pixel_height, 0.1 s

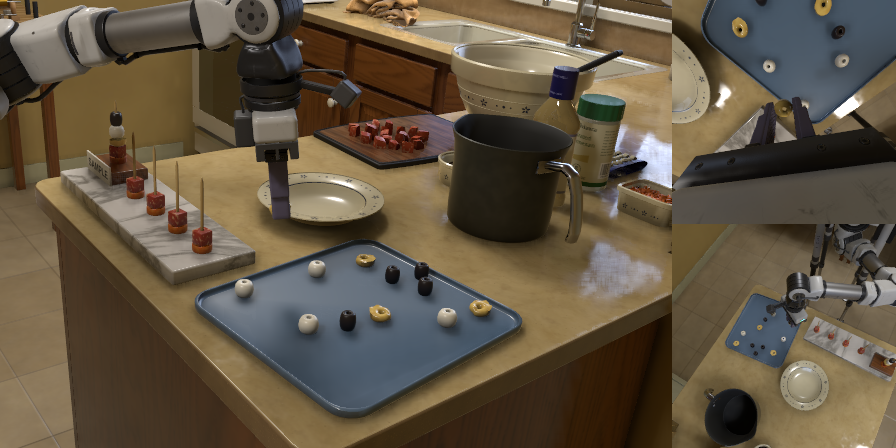R -42 354 836, 11 99 1, 11 0 -99, 24. Camera 466, 3 41 91, 100 -7 0

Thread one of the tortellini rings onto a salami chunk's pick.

R266192120500533500498
